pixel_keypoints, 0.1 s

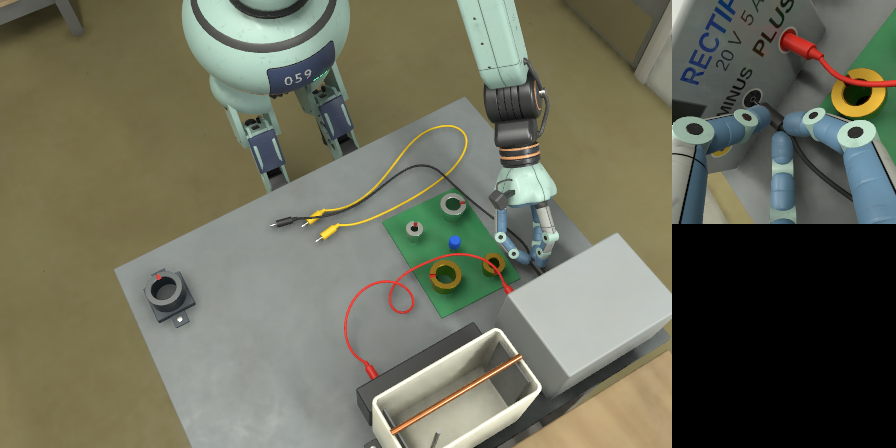R 309 50 1070, 17 96 22, -36 -15 92, 11, tips 0 -21 147, 9 3 144, -9 4 144. Base. Camera 1028, -5 -48 -87

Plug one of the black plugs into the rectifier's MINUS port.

R688441496700553501692549492t500500500i493500497m508498496 B500500500
